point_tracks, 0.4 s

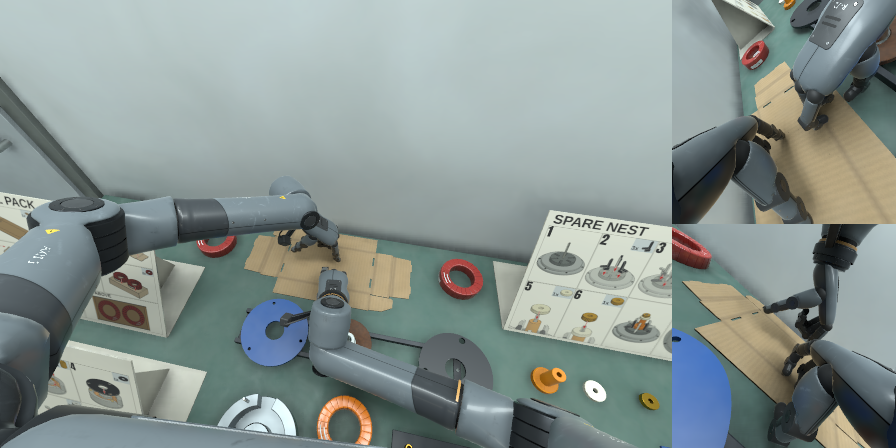R -18 181 767, 1 50 87, 7 -86 50, 23, tips 17 19 107, 26 73 109, 6 44 75, -13 40 67. L -51 75 816, -26 54 80, -96 -16 -21, 72, tips 17 13 122, 29 -107 123, 6 -44 75, -13 -40 67. Base. Head 6 52. Camera 719, 0 -62 -79
0: (326.4, 278.0, 0.663)
1: (327.3, 302.4, 0.757)
2: (328.8, 285.9, 0.778)
3: (0.017, 0.019, 0.107)
4: (0.026, 0.073, 0.109)
5: (0.006, 0.044, 0.075)
6: (-0.013, 0.040, 0.067)
10: (326.7, 227.2, 0.720)
11: (299.3, 248.3, 0.806)
12: (332.3, 253.0, 0.825)
13: (0.017, 0.013, 0.122)
14: (0.029, -0.107, 0.123)
15: (0.006, -0.044, 0.075)
16: (-0.013, -0.040, 0.067)
base: (0.000, 0.000, 0.000)
head: (0.103, 0.908)

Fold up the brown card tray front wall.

0: (327.8, 274.6, 0.672)
1: (328.6, 298.9, 0.765)
2: (330.0, 283.0, 0.786)
3: (0.017, 0.020, 0.107)
10: (328.4, 232.5, 0.727)
11: (299.1, 252.2, 0.810)
12: (332.1, 257.8, 0.832)
13: (0.018, 0.013, 0.121)
14: (0.030, -0.114, 0.119)
15: (0.006, -0.043, 0.075)
head: (0.101, 0.906)
